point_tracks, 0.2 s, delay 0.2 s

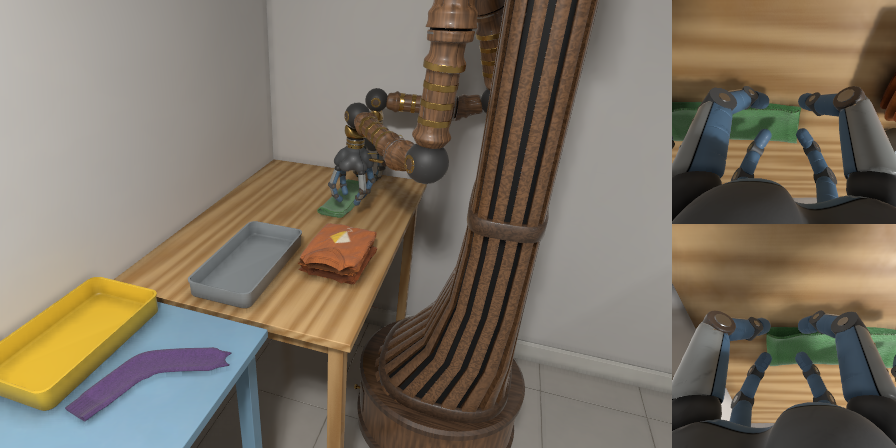R 131 -196 1878, -5 88 48, -90 16 -40, 61, tips 0 -40 178, 41 0 178, 0 40 178, -42 0 178. L 53 -98 1687, -6 88 48, 43 45 -78, 65, tips 0 42 178, 42 0 179, 0 -43 178, -42 0 179. Base. Camera 1580, 2 -88 -47
0: (371.7, 142.3, 1.821)
1: (378.0, 170.9, 1.894)
2: (359.7, 173.4, 1.862)
3: (0.000, -0.040, 0.178)
4: (0.041, 0.000, 0.178)
5: (0.000, 0.040, 0.178)
6: (-0.042, 0.000, 0.178)
10: (352.7, 162.2, 1.630)
11: (355.9, 199.8, 1.654)
12: (344.7, 189.7, 1.721)
13: (0.000, 0.042, 0.178)
14: (0.042, 0.000, 0.179)
15: (0.000, -0.043, 0.178)
16: (-0.042, 0.000, 0.179)
base: (0.000, 0.000, 0.000)

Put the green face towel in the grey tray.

0: (372.2, 142.8, 1.843)
1: (376.7, 171.0, 1.919)
2: (358.4, 172.7, 1.885)
3: (0.000, -0.040, 0.179)
4: (0.041, 0.000, 0.179)
5: (0.000, 0.041, 0.179)
6: (-0.041, 0.000, 0.179)
10: (349.7, 166.9, 1.619)
11: (350.3, 204.1, 1.649)
12: (340.3, 193.9, 1.708)
13: (0.000, 0.041, 0.179)
14: (0.041, 0.000, 0.179)
15: (0.000, -0.042, 0.179)
16: (-0.041, 0.000, 0.179)
